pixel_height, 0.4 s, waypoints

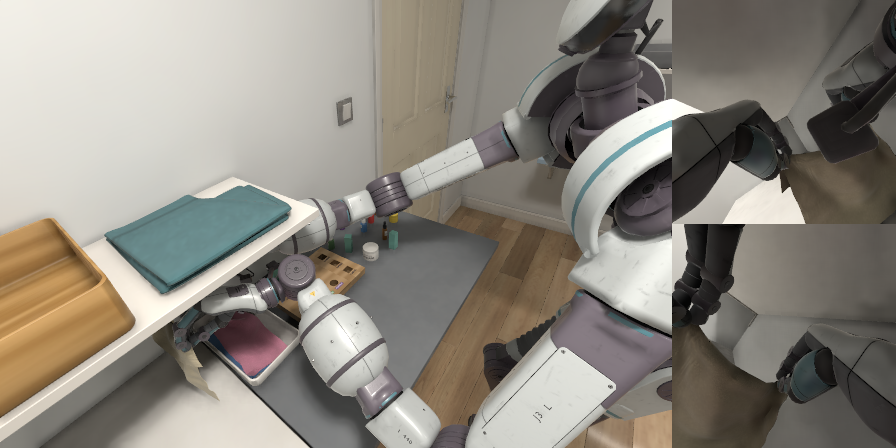R -484 562 505, -62 70 -36, -61 -72 -34, 0, tips 21 54 151, 29 67 153, 6 67 153. L -351 539 401, -66 66 -37, 57 76 32, 0, tips 21 -54 150, 30 -67 153, 5 -68 153. Base. Camera 755, -5 57 82, 100 9 0

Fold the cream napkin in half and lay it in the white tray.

R167305193500501500500t502508497i500492497m500498499 L203334208501499497501t502492497i500506498m500501499 B500500500
